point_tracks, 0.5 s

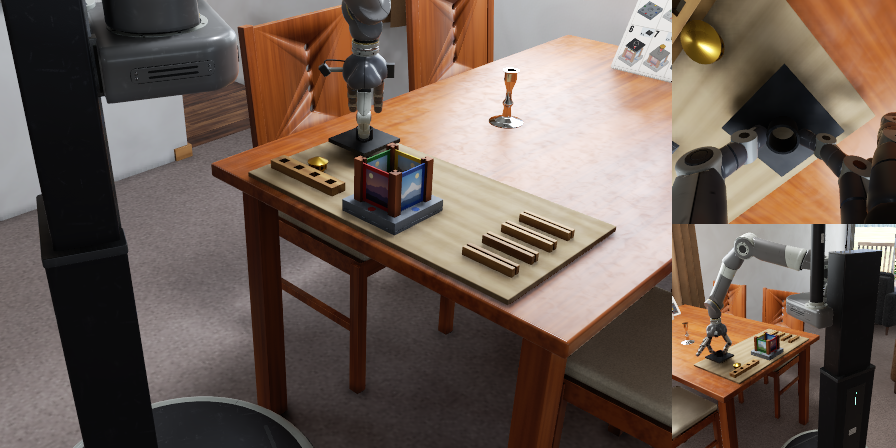R 65 -223 1806, 0 87 49, 6 -49 87, 33, tips 0 -31 176, 30 115 166, 0 25 178, -30 113 166. Base. Camera 765, -1 -87 -49
0: (364.0, 75.8, 1.747)
1: (363.0, 130.5, 1.783)
2: (363.6, 121.7, 1.829)
3: (0.000, -0.031, 0.176)
4: (0.030, 0.115, 0.166)
5: (0.000, 0.025, 0.178)
6: (-0.030, 0.113, 0.166)
base: (0.000, 0.000, 0.000)

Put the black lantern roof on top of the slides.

0: (374.9, 49.0, 1.605)
1: (368.5, 107.1, 1.650)
2: (379.0, 101.9, 1.677)
3: (0.000, -0.018, 0.172)
4: (0.030, 0.107, 0.171)
5: (0.000, 0.006, 0.171)
6: (-0.030, 0.105, 0.171)
